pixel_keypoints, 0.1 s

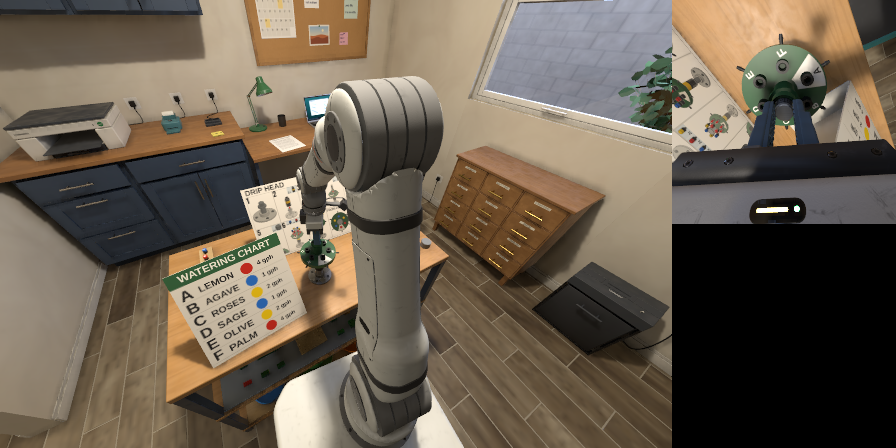R -62 46 735, 0 73 68, 3 68 -73, 20. Base. Camera 743, 0 -73 -68

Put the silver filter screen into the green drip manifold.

R478477501481515496480525506 B500500500
